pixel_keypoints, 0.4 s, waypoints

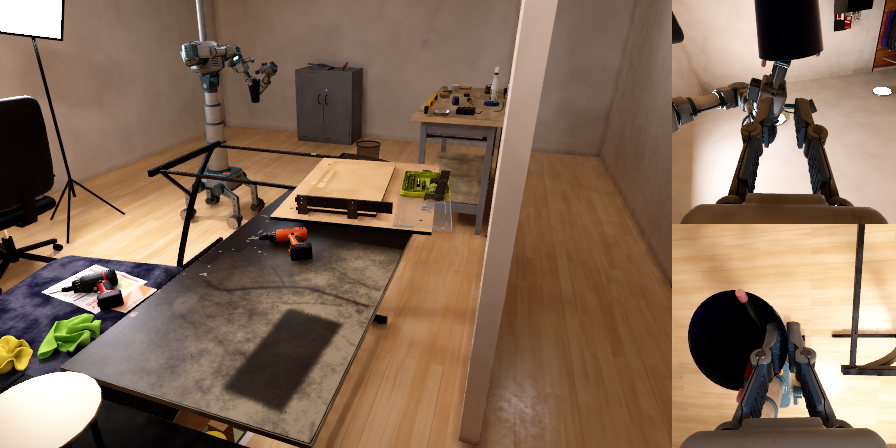R -576 -955 3106, 43 84 33, -33 49 -81, 5. L -541 -1063 3217, -32 45 -84, 93 -2 -37, 21. Base. Camera 654, 0 -91 -42

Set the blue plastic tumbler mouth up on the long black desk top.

R405264497413289495413289499 L429268497424272497419273497 B431419502
